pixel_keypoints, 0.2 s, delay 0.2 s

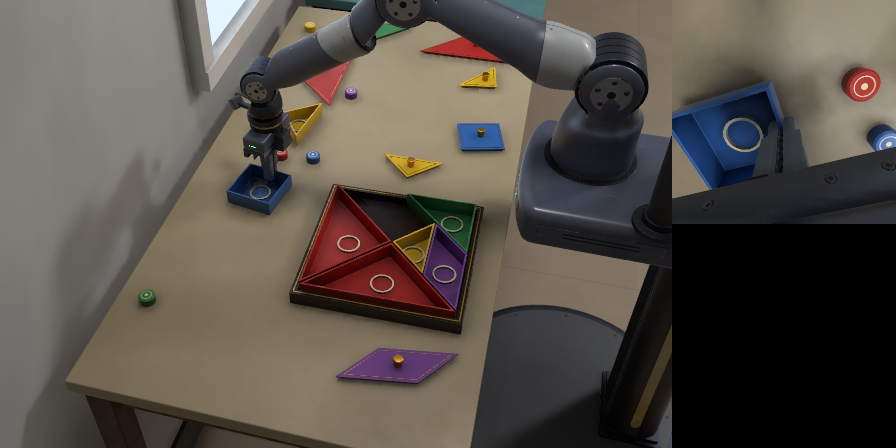R -135 -107 1648, 1 73 68, 43 -62 66, 3. Base. Camera 1075, -2 -73 -68

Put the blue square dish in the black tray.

R434329480436406482440398480 B500500500
